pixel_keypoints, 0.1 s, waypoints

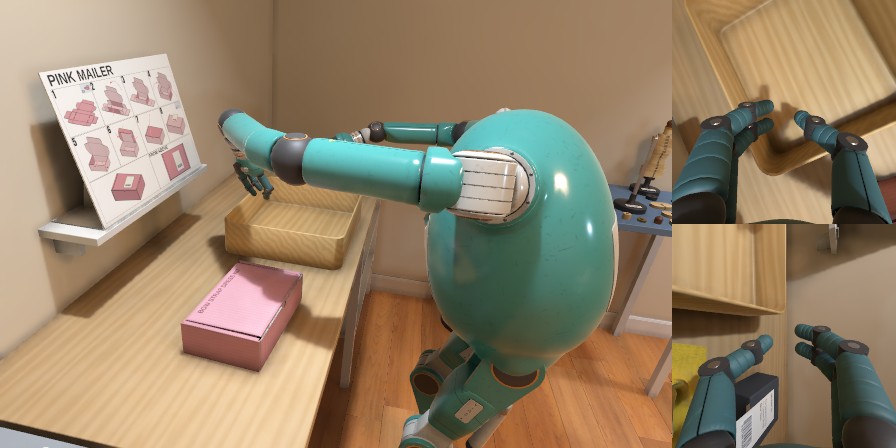R -76 -221 1521, -92 40 -3, -36 -86 -37, 24, tips 0 -21 145, 12 20 146, -12 20 147. L -206 -88 1227, 14 62 77, 74 45 -49, 22, tips 0 20 146, 12 -19 147, -12 -19 147. Base. Camera 635, 7 -90 -44

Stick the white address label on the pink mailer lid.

R509381499480412500474391498t500500500i500500500m500500500 L412403498431456497418445500t500500500i500500500m500500500 B528429465
